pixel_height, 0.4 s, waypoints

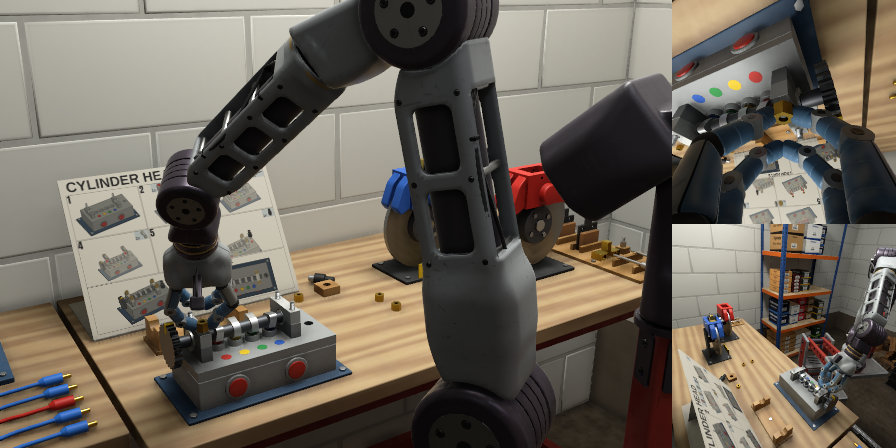R -202 451 985, -9 88 47, -98 0 -18, 10, tips 18 -13 146, 18 13 146, -18 3 145, -18 -6 145. Base. Camera 591, 0 30 95, 100 1 0

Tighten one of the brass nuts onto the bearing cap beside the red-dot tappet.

R208312140499605500490t500531480i500457469m500458464r500542465 B500500500
